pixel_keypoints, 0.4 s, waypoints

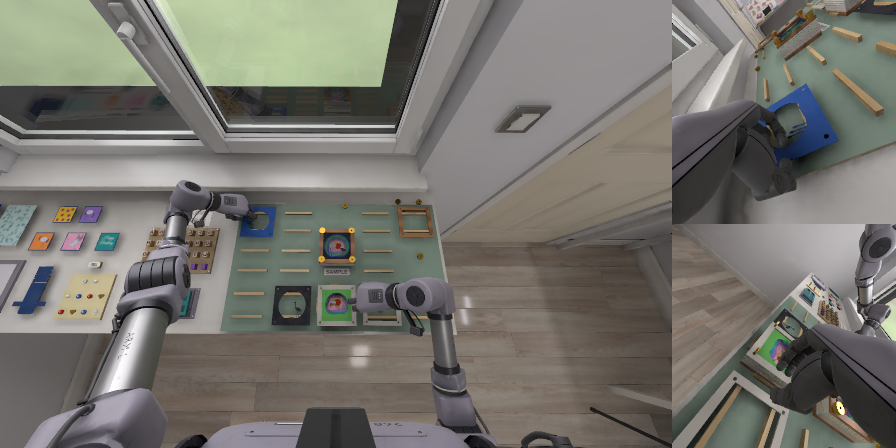R 89 246 683, -3 35 93, -100 2 -4, 25, tips 15 27 124, 22 66 125, 5 67 125, -11 40 61, -27 38 55. L -345 -19 864, 0 36 93, -99 15 -6, 8, tips 15 -29 108, 22 -59 109, 5 -44 71, -11 -40 64, -27 -38 57. Base. Head 0 69. Camera 814, 0 -36 -93

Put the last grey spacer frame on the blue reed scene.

R568618524564619521548620520t500500500i500500500m500500500r500500505l500500504 L397471501409492501413490500t501495499i499503499m500500495r500499496l500499497 B500500500 E499500
